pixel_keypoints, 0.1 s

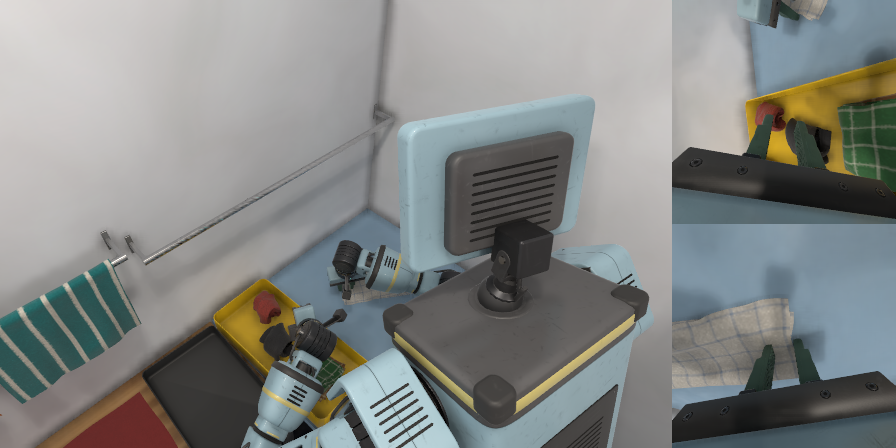R 31 200 1349, 0 52 85, -97 19 -12, 27. L -95 258 1125, -25 0 97, 21 98 5, 30. Base. Camera 1099, 2 -72 -70

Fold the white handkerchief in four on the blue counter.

R510567502516589501505593503 L472658500 B500500500
